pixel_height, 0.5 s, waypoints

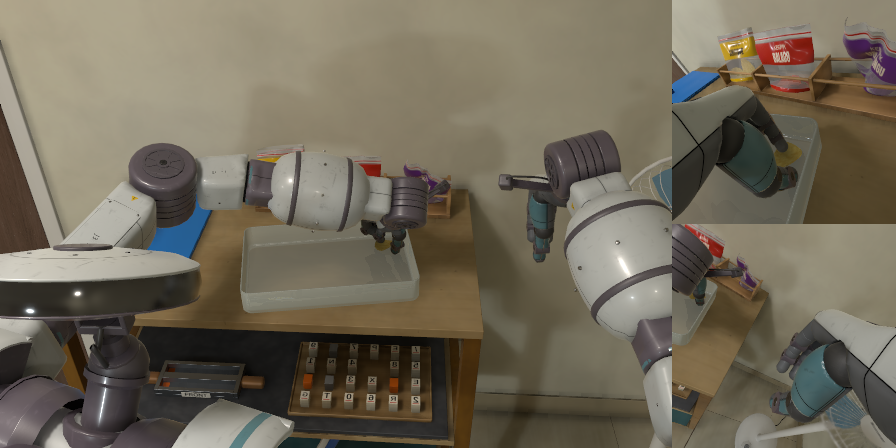R 319 719 945, 0 100 0, 18 0 98, 31, tips 22 32 153, 30 84 155, 6 83 154. L 77 921 1228, 15 96 22, 66 6 -75, 12, tips 22 -35 153, 23 -81 155, 9 -54 93. Camera 947, -2 58 82, 100 4 0

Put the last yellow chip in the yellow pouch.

R538241228500500500501t500500500i500500500m500500500 L384240025497500497491t499493500i500507500m500500499
